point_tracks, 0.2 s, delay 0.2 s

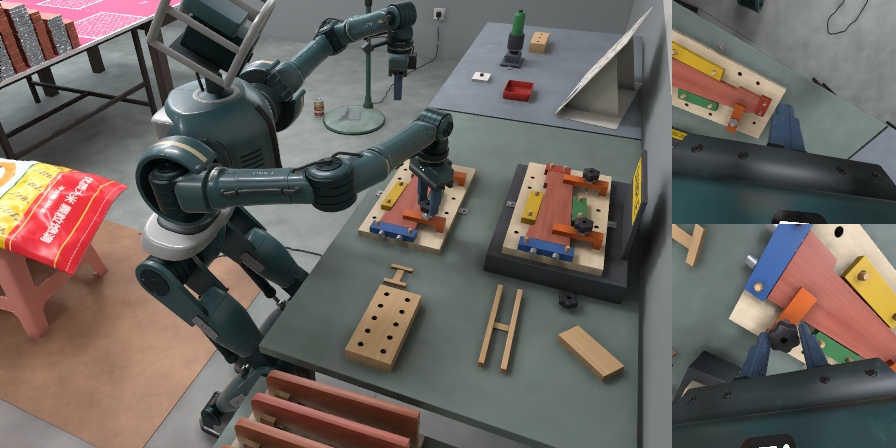R 216 -45 1287, 3 79 61, -43 -54 73, 38. L 166 -347 1474, 3 80 60, 15 -60 79, 0. Base. Camera 1605, -3 -80 -60
0: (430.9, 159.5, 1.214)
1: (434.0, 210.2, 1.266)
2: (420.4, 197.5, 1.308)
10: (398.6, 49.9, 1.402)
11: (396.9, 92.5, 1.482)
12: (396.5, 95.6, 1.466)
base: (0.000, 0.000, 0.000)

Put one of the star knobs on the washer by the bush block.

0: (430.6, 161.9, 1.218)
1: (429.3, 208.2, 1.283)
2: (424.5, 203.7, 1.298)
10: (398.6, 49.9, 1.402)
11: (397.0, 92.5, 1.482)
12: (396.5, 95.6, 1.466)
